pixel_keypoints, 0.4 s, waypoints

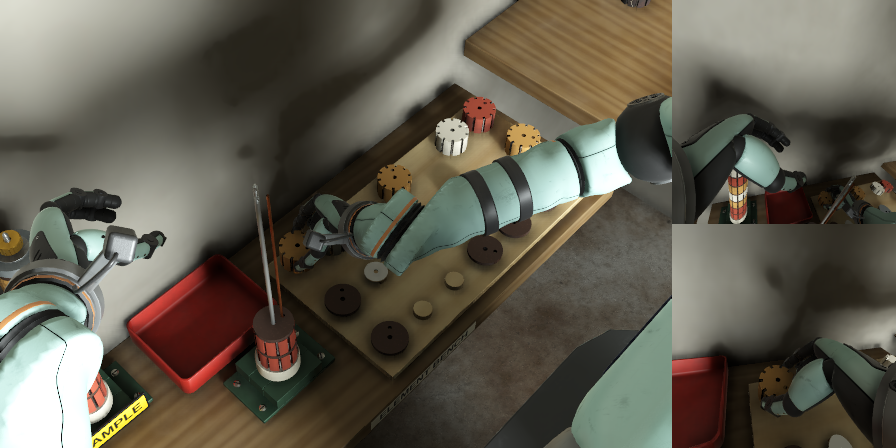R -45 28 1111, -53 56 64, -10 -79 61, 25, tips 13 13 104, 13 65 105, 6 37 57. L -166 0 725, 52 -15 84, 78 49 -39, 40, tips 13 -13 104, 18 -65 105, 4 -66 105. Base. Camera 949, -2 -62 -79

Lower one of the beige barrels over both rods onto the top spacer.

R512374413457490421454459414t501518497i501483497m500500496 L171537499322527498267469501t500501499i500500500m500500500 B500500500
